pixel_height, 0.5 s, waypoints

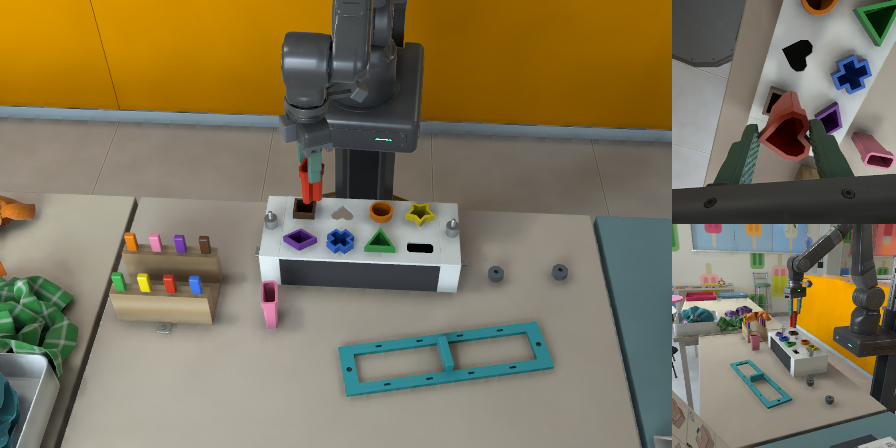R -50 928 980, 0 100 0, 35 0 -94, 43. Base. Camera 1125, 0 74 67, 100 0 0

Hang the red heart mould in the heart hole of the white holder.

R342176168500548500497 B500500500
